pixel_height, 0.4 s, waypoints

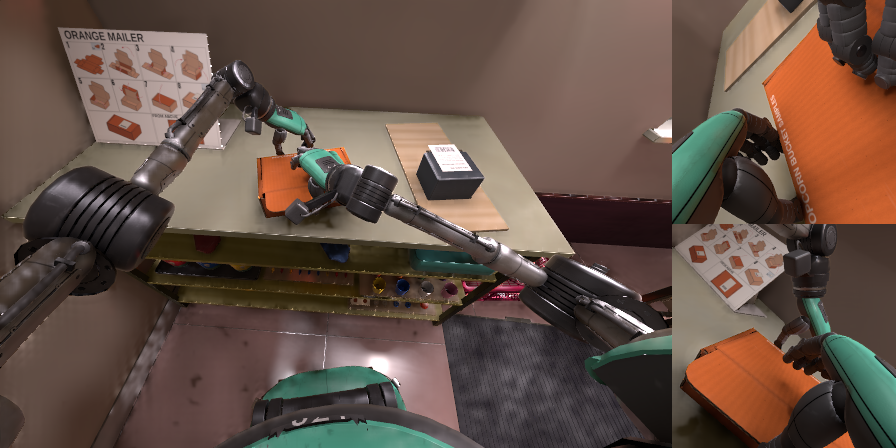R -60 342 369, -29 88 38, -42 -47 77, 96, tips 17 -13 122, 21 100 125, 4 101 125, -13 101 122, -28 99 105. L -109 376 535, -9 98 17, -95 -3 -31, 49, tips 14 -15 124, 19 -79 125, 4 -79 126, -13 -80 122, -27 -82 110. Base. Head -7 44. Camera 440, 1 79 61, 100 -2 0

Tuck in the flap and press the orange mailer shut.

R304172117503500502492t495517504i500499500m500499501r500499500l499502499 L294153064500501500501t501501500i503501501m500500500r500500500l501499500 B500500500
